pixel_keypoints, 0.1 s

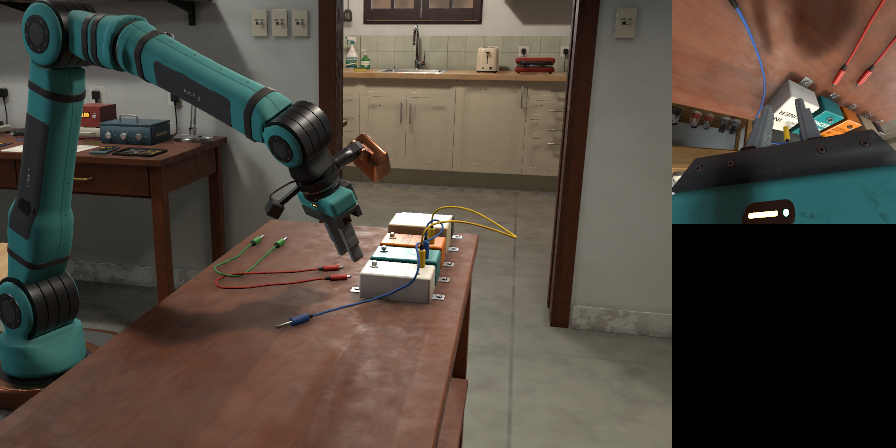R 22 44 1186, 36 82 46, -53 -23 82, 31. Camera 452, 0 -96 -26

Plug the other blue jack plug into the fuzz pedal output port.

R482452484505556479488544478
